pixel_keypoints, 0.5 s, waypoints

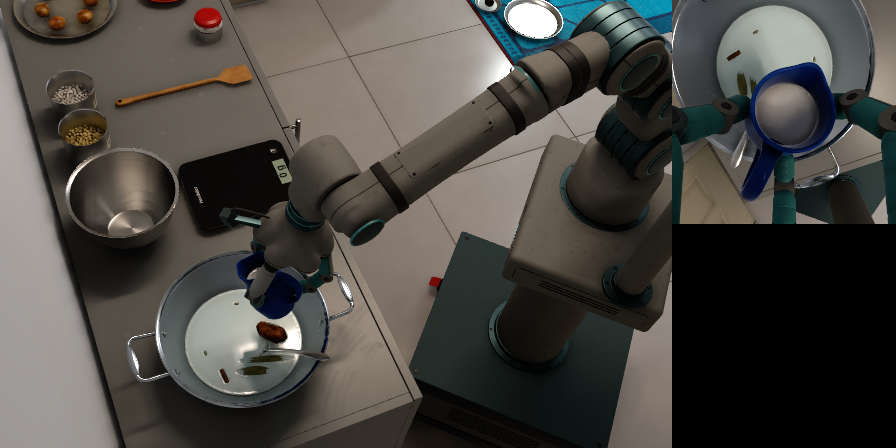R -101 93 1320, -31 58 76, 50 -58 64, 65, tips 0 -43 179, 38 22 178, -35 20 177. Camera 1347, 8 -55 -83

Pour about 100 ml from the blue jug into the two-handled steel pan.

R457541499431629502457589494t500525491i472484488m524486489
